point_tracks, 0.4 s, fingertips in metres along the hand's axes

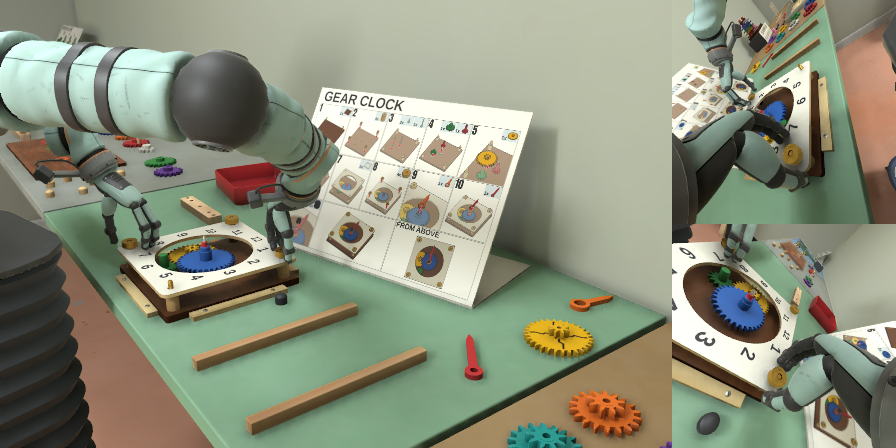R -84 41 1033, 2 93 36, -36 -33 87, 40, tips 13 13 104, 20 66 105, 5 66 105. L -343 26 1083, 2 94 35, -95 -10 31, 52, tips 13 -7 105, 20 -72 105, 5 -72 106. Base. Camera 461, -2 -93 -36
0: (278.0, 176.4, 0.990)
1: (287.6, 255.8, 1.007)
2: (276.6, 242.1, 1.059)
3 thumb: (0.013, 0.013, 0.104)
4 index: (0.020, 0.066, 0.105)
5 middle: (0.005, 0.066, 0.105)
10: (119.7, 169.4, 1.041)
11: (111.4, 236.6, 1.094)
12: (148.2, 241.1, 1.072)
13 thumb: (0.013, -0.007, 0.105)
14 index: (0.020, -0.072, 0.105)
15 middle: (0.005, -0.072, 0.106)
base: (0.000, 0.000, 0.000)

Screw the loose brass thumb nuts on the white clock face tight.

0: (278.2, 175.9, 0.991)
1: (286.1, 253.2, 1.015)
2: (278.3, 243.5, 1.052)
3 thumb: (0.013, 0.023, 0.104)
4 index: (0.020, 0.055, 0.105)
5 middle: (0.005, 0.055, 0.105)
10: (118.8, 169.8, 1.040)
11: (115.1, 237.6, 1.091)
12: (142.7, 240.9, 1.074)
13 thumb: (0.013, -0.017, 0.105)
14 index: (0.020, -0.060, 0.105)
15 middle: (0.005, -0.061, 0.105)
